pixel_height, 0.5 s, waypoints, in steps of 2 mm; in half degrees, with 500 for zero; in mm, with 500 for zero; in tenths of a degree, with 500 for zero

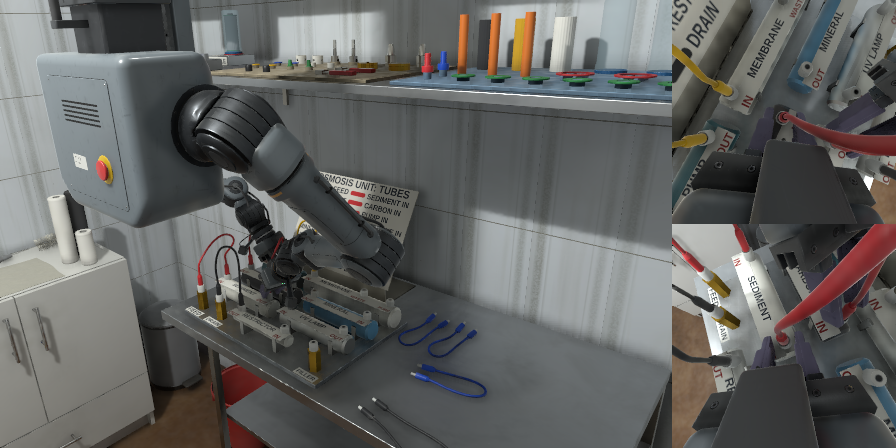R -202 677 1301, -38 72 58, 84 0 55, 30. L -155 668 1380, 52 82 -25, -44 0 -90, 30. Base. Camera 1615, -1 35 94, 100 3 0

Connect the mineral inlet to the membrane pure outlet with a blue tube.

R273285480500500499500 L283264486 B500500500
